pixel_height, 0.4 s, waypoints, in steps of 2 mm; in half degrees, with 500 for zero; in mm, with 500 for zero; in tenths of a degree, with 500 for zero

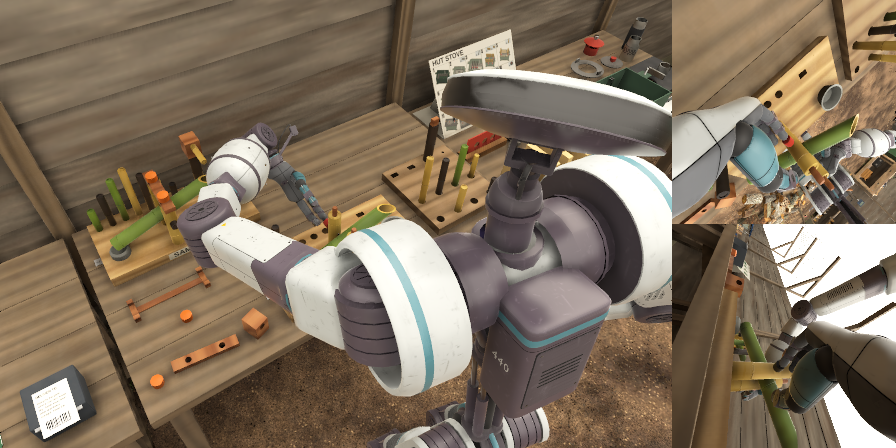R 114 1085 800, -56 -2 83, -72 -50 -49, 44, tips 22 26 153, 30 90 154, 6 91 155. L -43 1040 947, 56 0 -83, -22 -97 -15, 60, tips 21 -18 153, 30 -98 154, 6 -99 154. Base. Camera 1985, 1 76 65, 100 -1 0

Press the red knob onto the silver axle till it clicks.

R371258449500500500501t500500500i500500500m500500500 L319212473500500500501t500500500i499499501m500500500 B500500500
